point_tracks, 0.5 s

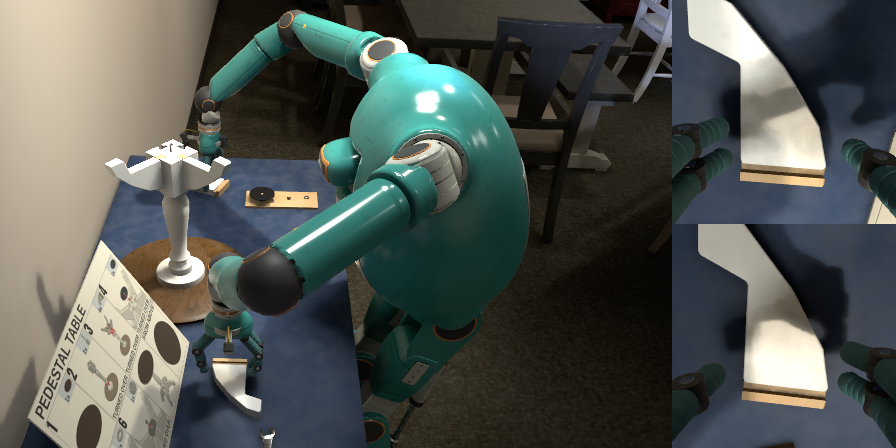R -351 -132 1955, -7 82 57, 12 -56 82, 78, tips 0 -49 146, 12 46 147, -12 45 147. L -210 280 1372, -7 83 56, -99 -2 -10, 76, tips 0 49 145, 12 -45 147, -12 -43 146. Base. Camera 1059, 7 -82 -56
0: (208.8, 137.9, 1.887)
1: (205.2, 184.8, 1.915)
2: (214.7, 167.3, 1.995)
3: (0.000, -0.049, 0.146)
4: (0.012, 0.046, 0.147)
5: (-0.012, 0.045, 0.147)
10: (227.4, 319.3, 1.305)
11: (203.7, 365.1, 1.367)
12: (252.7, 364.9, 1.377)
13: (0.000, 0.049, 0.145)
14: (0.012, -0.045, 0.147)
15: (-0.012, -0.043, 0.146)
base: (0.000, 0.000, 0.000)

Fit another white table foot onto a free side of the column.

0: (209.6, 146.1, 1.901)
1: (207.7, 189.4, 1.943)
2: (213.8, 177.8, 1.995)
3: (0.000, -0.035, 0.146)
4: (0.012, 0.030, 0.147)
5: (-0.012, 0.036, 0.147)
10: (228.1, 327.8, 1.319)
11: (208.7, 372.7, 1.382)
12: (248.7, 372.6, 1.390)
13: (0.000, 0.045, 0.146)
14: (0.012, -0.033, 0.147)
15: (-0.012, -0.034, 0.147)
